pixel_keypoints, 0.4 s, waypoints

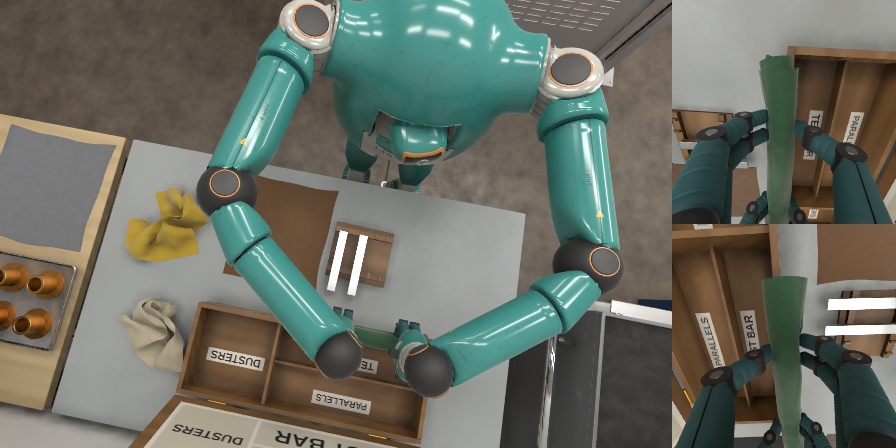R 4 231 787, 0 16 99, 20 -97 16, 23, tips 0 -18 146, 12 23 147, -12 23 148. L 137 257 785, 0 17 99, -20 97 -17, 24, tips 0 18 146, 12 -23 147, -12 -23 146. Base. Camera 1804, 0 -17 -99

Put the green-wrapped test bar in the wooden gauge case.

R499676500498673502500652499t500530485i500475491m500476491 L573697499561692501563671498t500472485i500523491m500521492 B509485500
